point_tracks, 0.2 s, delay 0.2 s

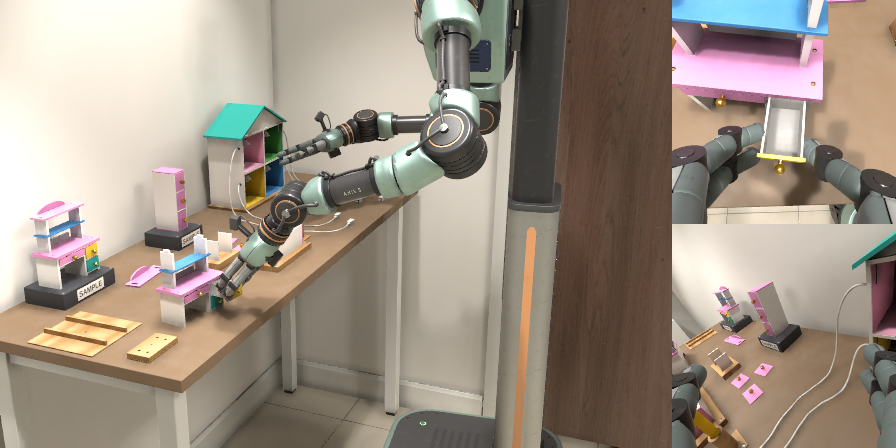R -118 -181 2169, -87 38 -31, -34 -1 94, 126, tips 0 -75 146, 12 74 147, -12 74 147. L -202 123 1619, -52 69 50, 45 -28 85, 30, tips 0 22 145, 12 -23 147, -12 -27 146. Base. Camera 682, -1 -95 -31
0: (329.8, 139.3, 2.206)
1: (299.0, 153.2, 2.100)
2: (282.9, 157.0, 2.237)
3: (0.000, -0.075, 0.146)
4: (0.012, 0.074, 0.147)
5: (-0.012, 0.074, 0.147)
10: (262.3, 244.3, 1.558)
11: (240.2, 280.6, 1.640)
12: (226.3, 289.3, 1.597)
13: (0.000, 0.022, 0.145)
14: (0.012, -0.023, 0.147)
15: (-0.012, -0.027, 0.146)
base: (0.000, 0.000, 0.000)

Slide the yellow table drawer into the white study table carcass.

0: (329.9, 139.2, 2.206)
1: (299.1, 153.2, 2.100)
2: (283.0, 156.8, 2.237)
10: (261.1, 244.0, 1.560)
11: (237.0, 281.6, 1.635)
12: (227.3, 287.6, 1.606)
13: (0.000, 0.014, 0.143)
14: (0.012, -0.013, 0.144)
15: (-0.012, -0.025, 0.146)
